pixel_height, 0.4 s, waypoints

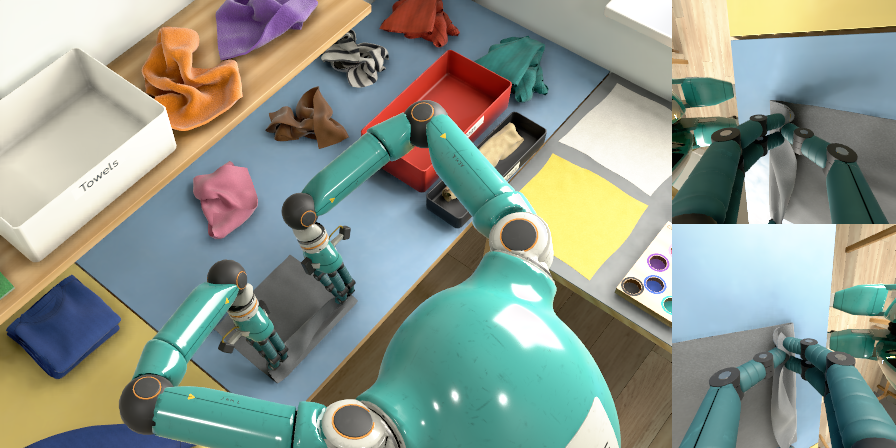R -53 1576 918, 29 93 -24, 70 -38 -61, 0, tips 0 -7 144, 12 7 146, -12 7 145. L -187 1576 771, 27 93 -24, -70 36 61, 0, tips 0 6 144, 12 -7 145, -12 -6 145. Base. Camera 1614, -3 82 57, 100 4 0

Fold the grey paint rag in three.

R337292038501500501514t500491502i500508501m500507502 L271357038502500501514t500509502i500493502m500492502 B500500500
